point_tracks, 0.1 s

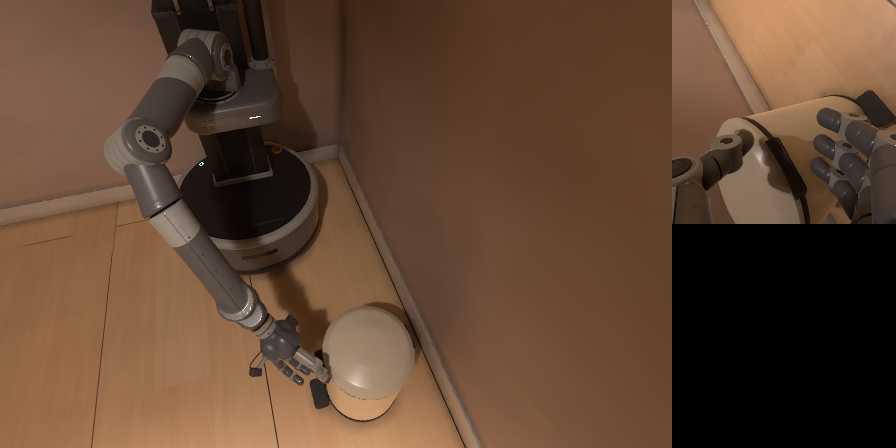R -60 384 917, 60 73 33, -60 13 79, 64, tips 0 -45 176, 30 42 178, 0 42 178, -30 42 178. Camera 1325, 0 -61 -79
0: (281.7, 342.6, 0.877)
1: (321.0, 374.4, 0.884)
2: (303.4, 368.0, 0.950)
3: (0.000, -0.045, 0.176)
4: (0.030, 0.042, 0.178)
5: (0.000, 0.042, 0.178)
6: (-0.030, 0.042, 0.178)

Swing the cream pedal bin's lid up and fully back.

0: (287.7, 342.7, 0.874)
1: (326.8, 375.1, 0.880)
2: (308.5, 368.4, 0.947)
4: (0.030, 0.043, 0.178)
5: (0.000, 0.043, 0.178)
6: (-0.030, 0.043, 0.178)
